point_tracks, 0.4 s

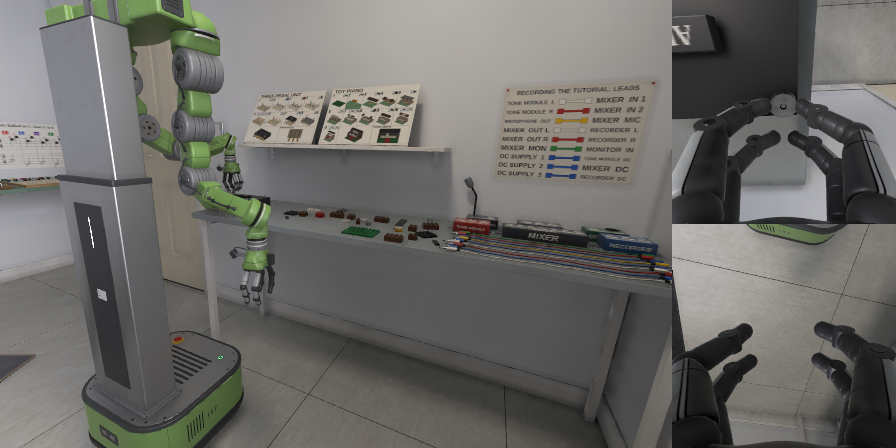R -238 216 959, -2 97 24, 23 -23 94, 60, tips 18 -38 147, 18 38 147, -18 38 147, -18 -38 147. L -553 -186 1681, 1 95 30, -86 -14 49, 21, tips 19 18 147, 18 -20 147, -18 -11 144, -18 12 145. Base. Camera 1107, 2 -97 -24
0: (256.4, 256.2, 0.930)
1: (251.7, 298.9, 0.922)
2: (263.8, 287.4, 0.997)
3: (0.018, -0.038, 0.147)
4: (0.018, 0.038, 0.147)
5: (-0.018, 0.038, 0.147)
6: (-0.018, -0.038, 0.147)
10: (230.2, 166.2, 1.645)
11: (230.1, 188.3, 1.691)
12: (235.4, 188.9, 1.671)
13: (0.019, 0.018, 0.147)
14: (0.018, -0.020, 0.147)
15: (-0.018, -0.011, 0.144)
16: (-0.018, 0.012, 0.145)
base: (0.000, 0.000, 0.000)

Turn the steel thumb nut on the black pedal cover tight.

0: (256.4, 256.3, 0.930)
1: (251.7, 299.0, 0.921)
2: (263.8, 287.4, 0.997)
3: (0.018, -0.039, 0.147)
10: (230.7, 166.2, 1.639)
11: (234.1, 188.6, 1.682)
12: (233.3, 189.2, 1.656)
13: (0.019, 0.016, 0.146)
14: (0.018, -0.015, 0.145)
15: (-0.018, -0.014, 0.145)
16: (-0.018, 0.015, 0.145)
